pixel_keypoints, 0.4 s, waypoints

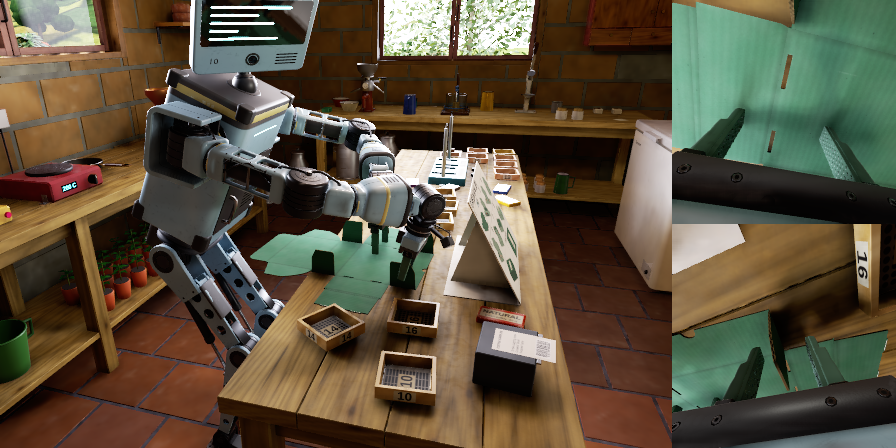R 185 124 1280, -20 87 45, -42 34 -84, 50. L 143 66 1550, 2 93 36, -39 34 -85, 90. Base. Camera 1406, -2 -93 -37

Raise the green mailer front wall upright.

R580510500570565487567573513 L544479502538541502548521502 B500500500
